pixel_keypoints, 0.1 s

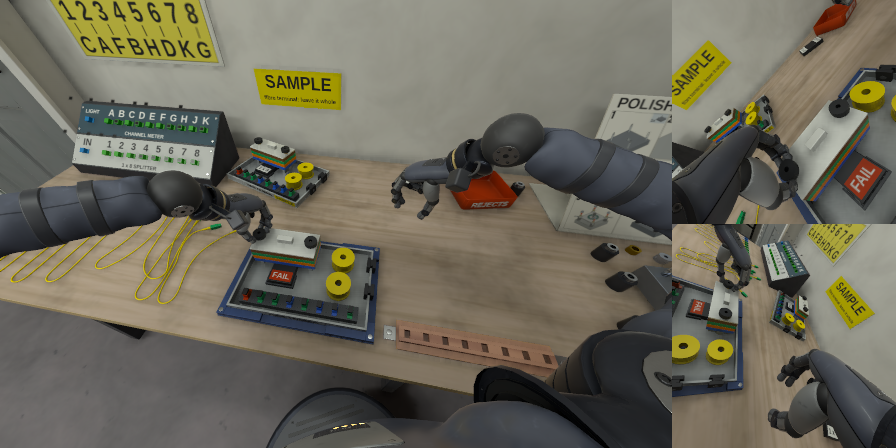R 166 -37 527, 0 67 75, -71 -53 47, 40, tips 15 19 125, 24 74 125, 6 74 125, -10 40 66, -22 39 60. L -189 21 572, 0 67 74, -48 65 -59, 23, tips 15 -27 124, 24 -66 126, 6 -63 125, -10 -42 57, -22 -41 52. Base. Head -15 48. Camera 1330, 0 -67 -74

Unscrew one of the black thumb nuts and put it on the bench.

R588405499586485497561463503t500500500i500499500m500499500r500500500l501500499 L408455500420518506425505495t501489497i499506498m500504498r499499499l500500500 B500500500
